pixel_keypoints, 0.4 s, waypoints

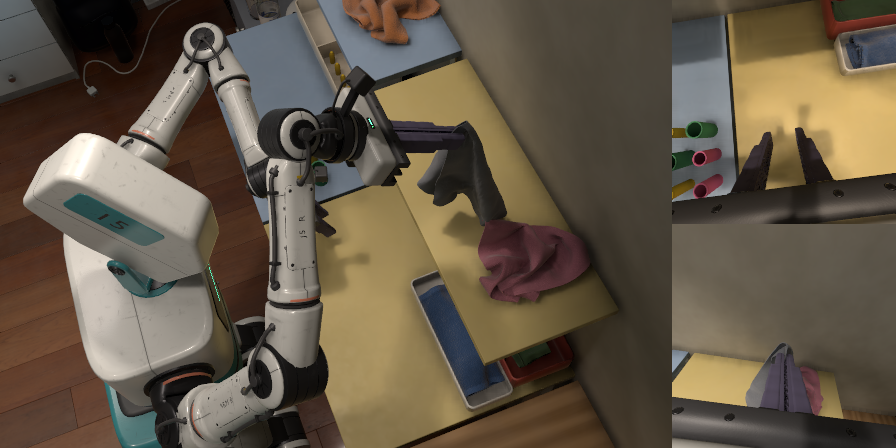R 160 -119 1013, 84 -5 54, 35 81 -47, 2. L -23 -3 1575, 41 32 86, 35 81 -47, 36. Base. Camera 1515, -9 -47 -88

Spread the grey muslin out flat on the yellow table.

R545368500611364499616378501 B500500500
